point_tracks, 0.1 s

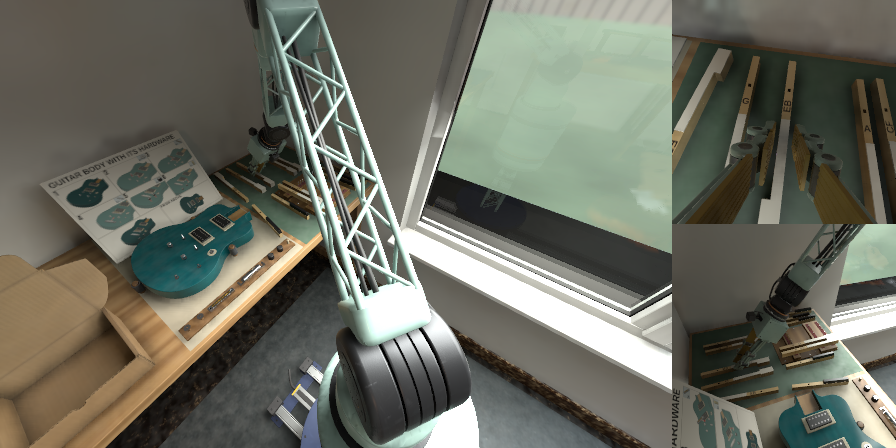R -365 -248 1200, -47 30 83, 62 -56 55, 24. Base. Camera 1577, 0 -70 -72
0: (261.0, 155.0, 1.100)
1: (250.8, 170.6, 1.188)
2: (258.5, 166.3, 1.212)
base: (0.000, 0.000, 0.000)

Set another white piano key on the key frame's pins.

0: (260.9, 155.0, 1.100)
1: (252.9, 169.4, 1.195)
2: (256.4, 167.4, 1.206)
